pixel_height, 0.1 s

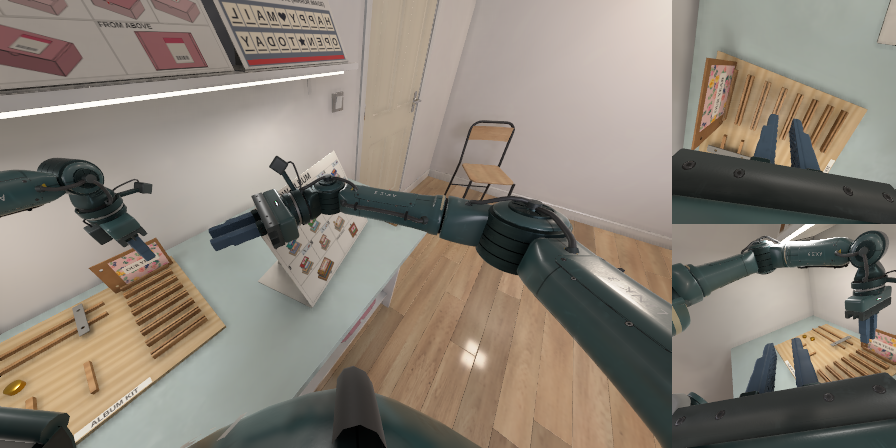R -194 252 276, -88 10 -47, -47 1 88, 20. L -456 392 374, 4 100 7, 84 0 -55, 16. Base. Head 4 39. Camera 558, 0 63 78, 100 0 0

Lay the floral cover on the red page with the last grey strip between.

R217235307501500501500 L128248163496507502500 B500500500 E500499
